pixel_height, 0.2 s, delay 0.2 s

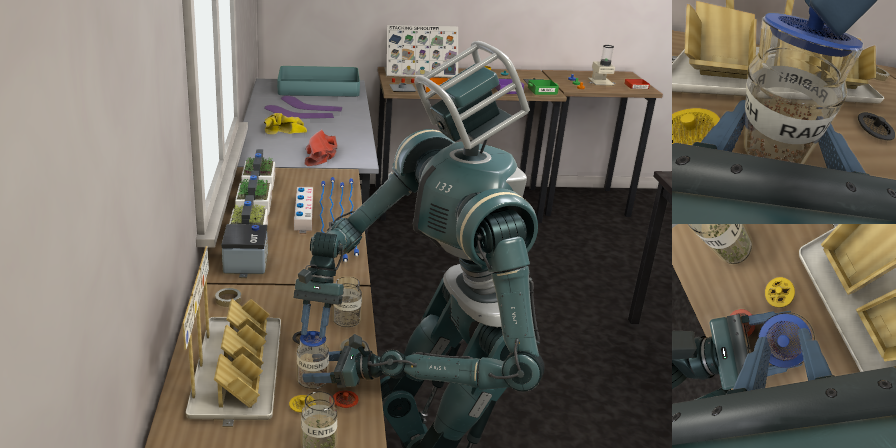R -31 1049 1556, -11 88 -46, -97 1 25, 34. L -31 1153 1551, -94 24 24, 25 0 97, 76. Base. Camera 1193, 1 44 90, 100 -2 0

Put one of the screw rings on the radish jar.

R328312164508487505543 L312366040500500500490 B500500500
